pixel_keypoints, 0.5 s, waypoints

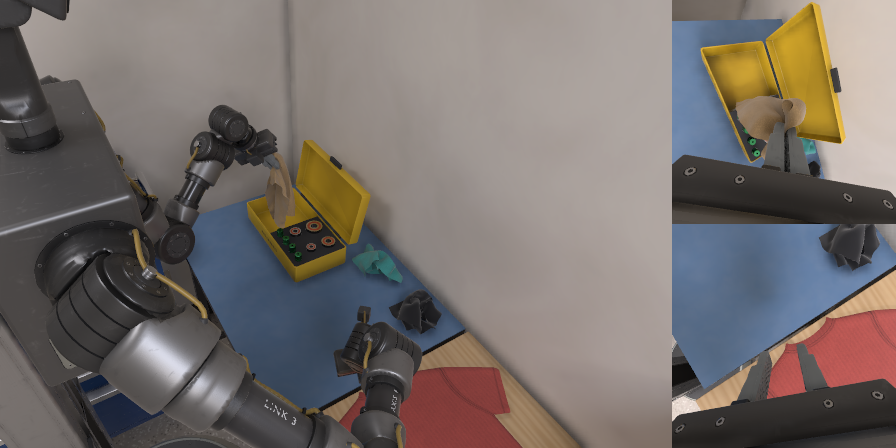R 53 311 1070, 0 41 91, 98 -17 8, 33. L -171 -161 1340, 41 38 83, 90 -29 -32, 2. Base. Camera 1072, 3 -76 -65

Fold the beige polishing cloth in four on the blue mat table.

R526696500 L415403454445435456440436456 B500500500
